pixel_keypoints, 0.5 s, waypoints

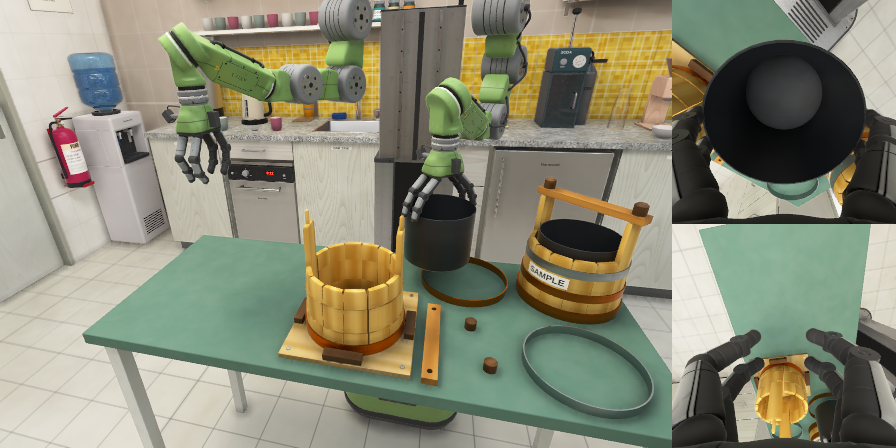R -288 -115 851, 4 91 42, 36 -41 84, 49, tips 18 -33 146, 18 32 146, -18 32 146, -18 -32 146. L 251 -34 914, 4 91 42, 90 -22 39, 126, tips 19 88 137, 18 -88 138, -18 -88 138, -18 88 138. Base. Camera 1370, -4 -90 -43

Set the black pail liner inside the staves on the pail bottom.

R343333595341414592364402588t500500500r500500500 L546369545567432548520450538t500492504i500513506m500511505r500485507 B500500500
